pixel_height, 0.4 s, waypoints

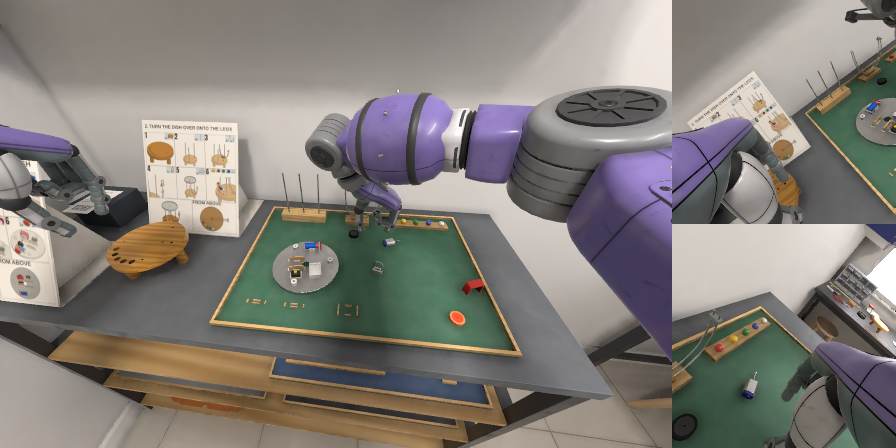R 88 327 391, -4 100 -1, 100 4 8, 27, tips 15 18 124, 15 76 126, 7 44 74, -10 40 66. L -332 176 235, 0 100 1, -15 1 -99, 16, tips 15 -25 124, 15 -69 126, 7 -44 74, -10 -40 66. Base. Head 0 39. Camera 426, 0 63 78, 100 0 0

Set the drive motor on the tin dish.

R373226099500500500501t500500500i500500501m500500500r500500500 L081215250t500500500i500500500m500500500r500500500 B496458500 E500500
